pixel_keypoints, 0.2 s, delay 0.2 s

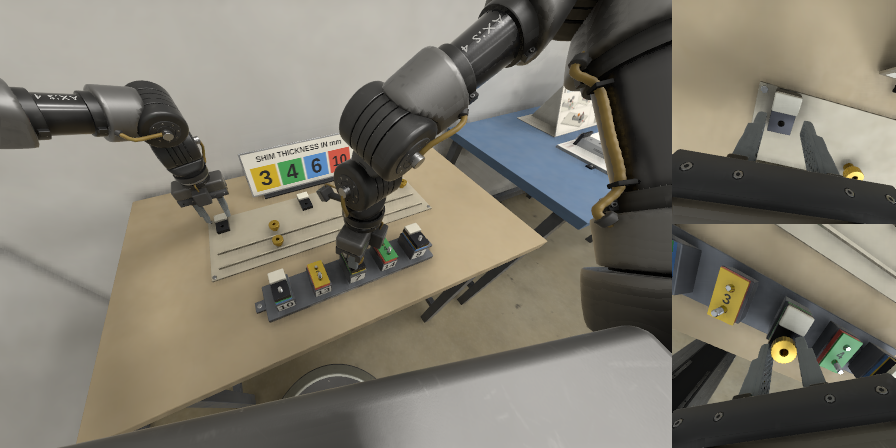R 45 69 478, 0 64 77, 45 -69 57, 29. L -328 -25 618, 0 64 77, 90 -33 27, 42. Base. Head -10 50. Camera 1364, 0 -64 -77

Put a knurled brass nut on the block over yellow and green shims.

R525492501514564491525530509 L360434500 B500500500 E499500
